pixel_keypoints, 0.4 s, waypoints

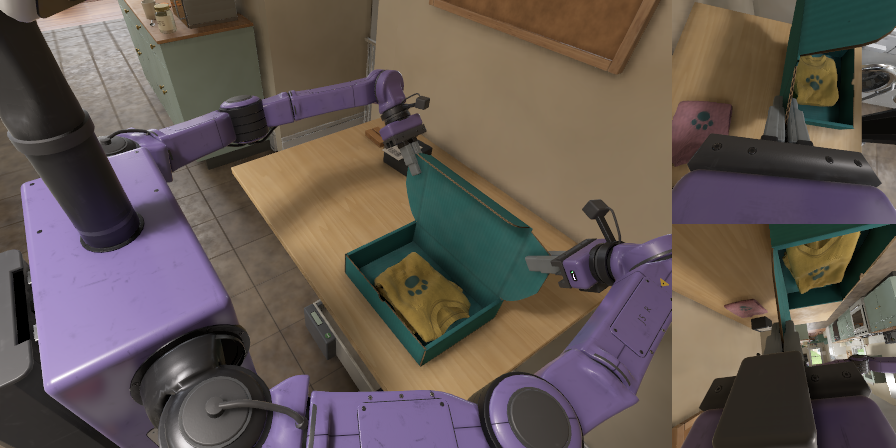R 377 71 717, -35 7 93, -86 38 -35, 7. L 198 -133 922, 40 91 8, -84 40 -36, 7. Base. Camera 795, 0 -71 -71

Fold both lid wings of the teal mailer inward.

R749566488700554494691559501 L554353487574423493583413500 B500500499
